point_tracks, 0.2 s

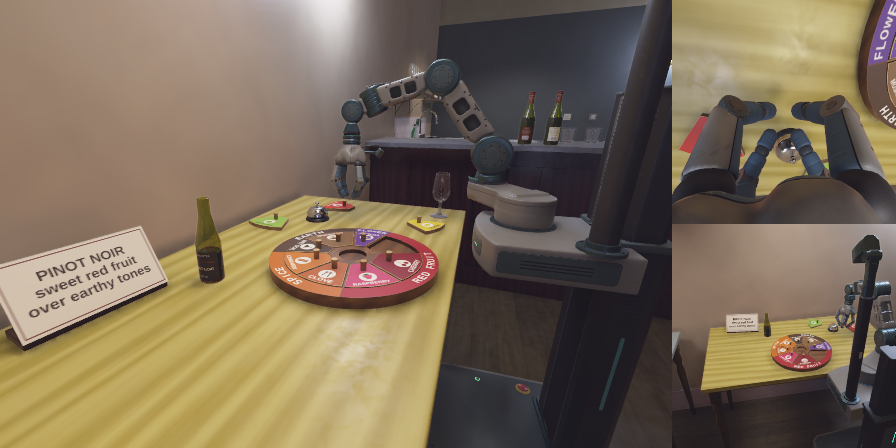R 48 -107 1117, -2 98 20, -89 7 -44, 34, tips 0 -27 158, 26 0 158, 0 26 158, -26 0 157. Base. Camera 342, 0 -95 -31
0: (350.1, 155.7, 1.093)
1: (355.9, 191.4, 1.129)
2: (342.0, 191.9, 1.105)
3: (0.000, -0.027, 0.158)
4: (0.026, 0.000, 0.158)
5: (0.000, 0.026, 0.158)
6: (-0.026, 0.000, 0.157)
base: (0.000, 0.000, 0.000)

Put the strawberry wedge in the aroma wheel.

0: (347.4, 153.8, 1.143)
1: (353.1, 187.7, 1.185)
2: (339.6, 188.5, 1.162)
4: (0.027, 0.000, 0.158)
6: (-0.027, 0.000, 0.157)
